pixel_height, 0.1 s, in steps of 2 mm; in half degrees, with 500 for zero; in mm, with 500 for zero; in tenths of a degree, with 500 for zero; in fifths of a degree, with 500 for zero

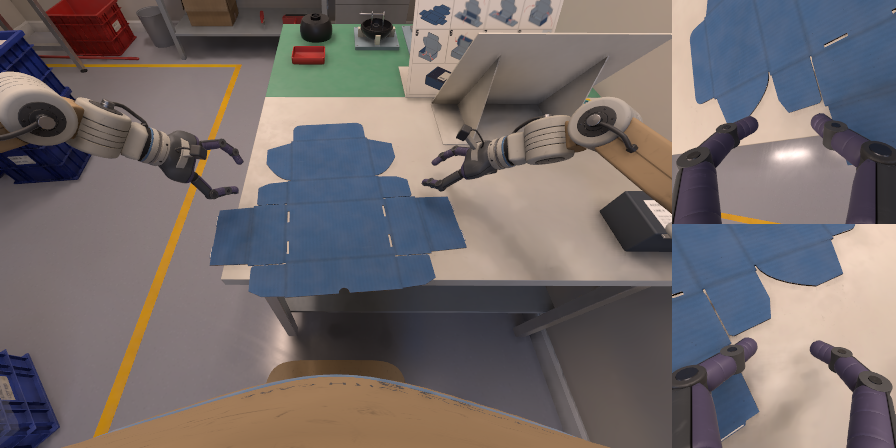R 231 490 477, -54 73 42, 48 -14 87, 48, tips 0 -33 146, 0 32 146. L -220 447 427, 55 76 34, -11 47 -87, 48, tips 0 33 146, 0 -32 147. Base. Head 0 56. Camera 1337, 0 83 55, 100 0 0

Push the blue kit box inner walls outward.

R432171423500500500501t500500500i500501500 L235177433480464483501t500500500i500500500 B500500500 E501500
